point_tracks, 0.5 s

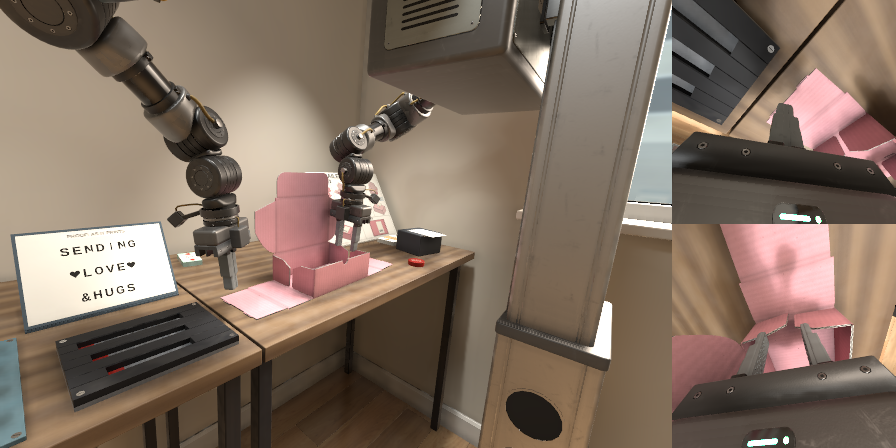R 29 58 892, -12 96 25, 74 25 -63, 46. L -207 115 613, 5 97 24, 25 -24 94, 0. Base. Camera 299, 5 -98 -19
0: (350.5, 202.1, 0.863)
1: (336.6, 239.9, 0.913)
2: (354.1, 246.5, 0.872)
10: (221.0, 222.3, 0.584)
11: (232.5, 279.4, 0.622)
12: (226.7, 283.7, 0.603)
base: (0.000, 0.000, 0.000)

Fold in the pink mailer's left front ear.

0: (350.6, 205.6, 0.866)
1: (336.7, 243.2, 0.916)
2: (354.9, 250.0, 0.873)
10: (225.1, 239.7, 0.596)
11: (230.3, 297.0, 0.626)
12: (221.0, 299.8, 0.611)
